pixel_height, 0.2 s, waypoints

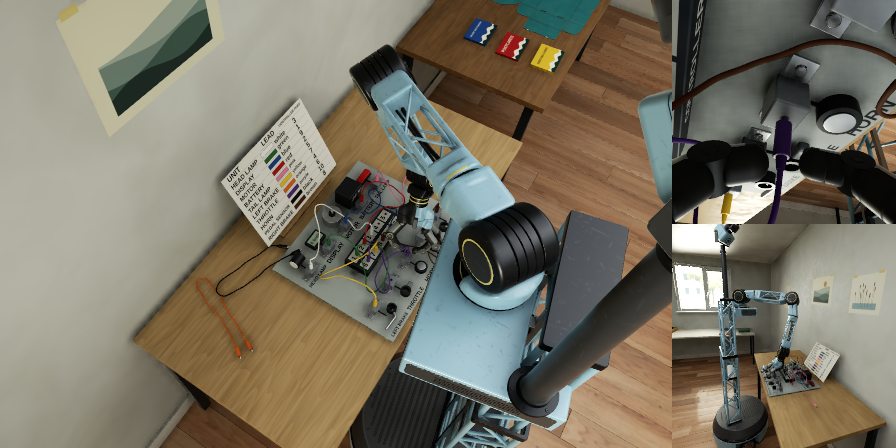R 242 1581 873, -10 87 -48, 98 0 -20, 19, tips 0 -22 158, 30 124 157, 0 20 160, -30 123 158. Base. Camera 1657, 0 85 53, 100 0 0

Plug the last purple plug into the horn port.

R408250077500500500499t500500500i500500500m500501500r500502499 B500500500
